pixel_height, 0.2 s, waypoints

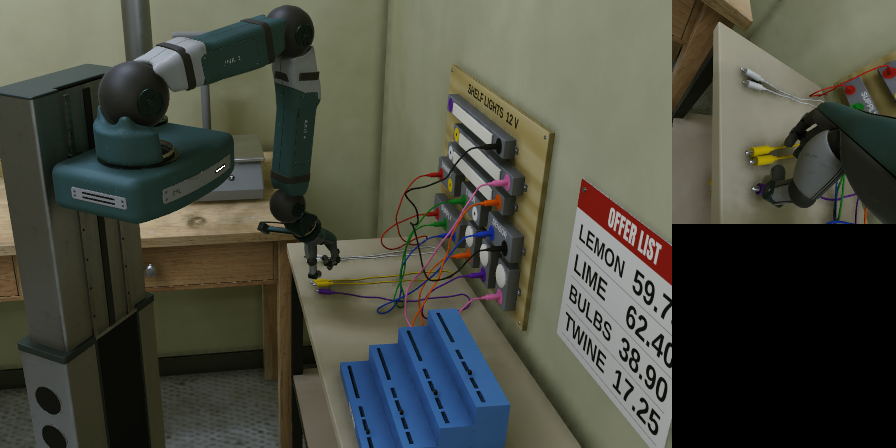R -7 822 1557, 14 99 -10, 57 0 82, 18, tips 17 24 107, 17 70 108, 6 43 74. Base. Camera 854, 1 41 91, 100 -2 0

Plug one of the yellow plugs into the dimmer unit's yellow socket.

R323282011500500500499t500500500i500500500m500500498 B500500500
